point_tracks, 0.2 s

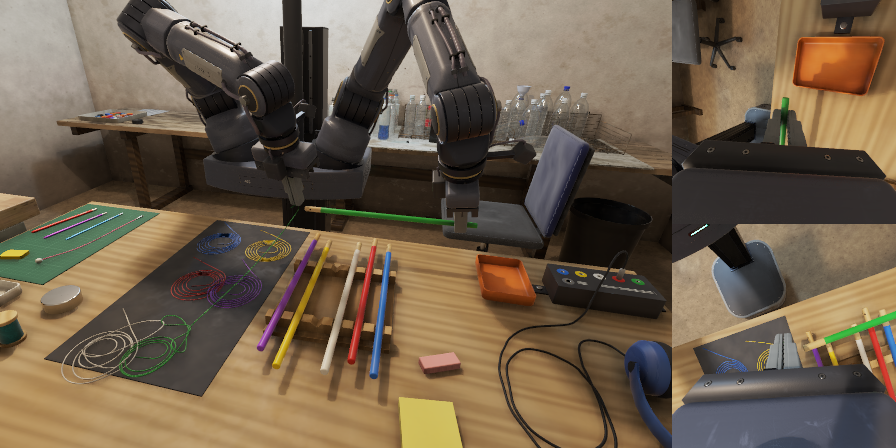R -78 -52 724, 14 72 68, 88 22 -41, 1. L 224 -3 657, 23 66 71, -19 75 -63, 9. Camera 368, 2 -90 -44
0: (281.1, 144.6, 0.642)
1: (291.1, 195.8, 0.728)
2: (300.0, 197.9, 0.720)
10: (460.7, 170.5, 0.571)
11: (459.7, 227.6, 0.648)
12: (459.2, 215.5, 0.666)

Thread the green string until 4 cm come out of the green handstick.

0: (295.2, 140.7, 0.661)
1: (298.9, 190.6, 0.749)
2: (310.2, 192.2, 0.742)
10: (461.2, 170.2, 0.572)
11: (459.8, 226.9, 0.649)
12: (459.4, 216.0, 0.666)
